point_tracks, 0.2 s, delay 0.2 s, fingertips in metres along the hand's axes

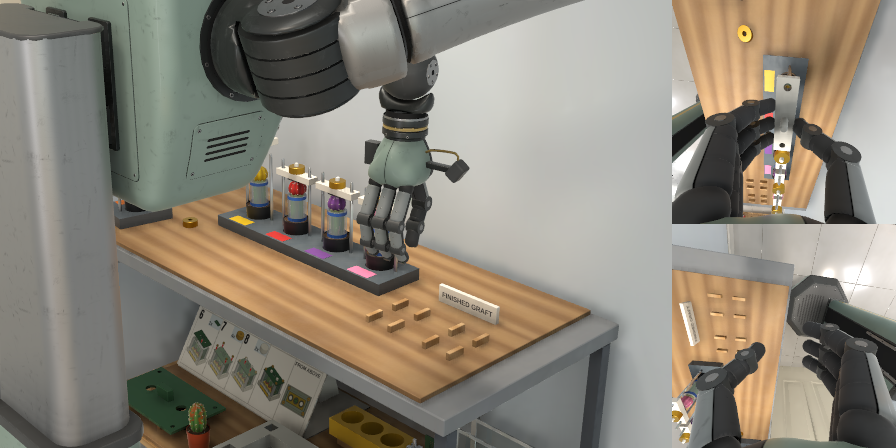R 86 24 1378, -2 95 33, -57 26 -78, 44, tips 0 -32 145, 23 29 146, 0 30 147, -23 29 146. L -141 -171 1932, -3 95 33, 73 -20 65, 17, tips 0 18 144, 23 -17 146, 0 -17 146, -23 -17 146. Base. Camera 1578, 1 -93 -36
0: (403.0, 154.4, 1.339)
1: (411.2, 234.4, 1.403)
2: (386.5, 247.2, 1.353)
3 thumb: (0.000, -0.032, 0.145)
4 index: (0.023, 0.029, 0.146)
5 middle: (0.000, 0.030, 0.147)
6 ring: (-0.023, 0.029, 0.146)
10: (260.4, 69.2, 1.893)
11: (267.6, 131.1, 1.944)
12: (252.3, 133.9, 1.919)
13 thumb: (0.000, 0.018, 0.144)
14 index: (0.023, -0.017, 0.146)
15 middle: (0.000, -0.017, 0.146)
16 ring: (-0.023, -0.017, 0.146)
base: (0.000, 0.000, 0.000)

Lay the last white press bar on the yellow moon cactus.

0: (404.0, 154.8, 1.339)
1: (412.1, 234.8, 1.403)
2: (387.4, 247.5, 1.353)
5 middle: (0.000, 0.030, 0.146)
10: (258.4, 75.2, 1.899)
11: (263.0, 137.2, 1.946)
12: (253.6, 139.0, 1.931)
13 thumb: (0.000, 0.007, 0.140)
14 index: (0.023, -0.010, 0.144)
15 middle: (0.000, -0.011, 0.145)
16 ring: (-0.023, -0.010, 0.144)
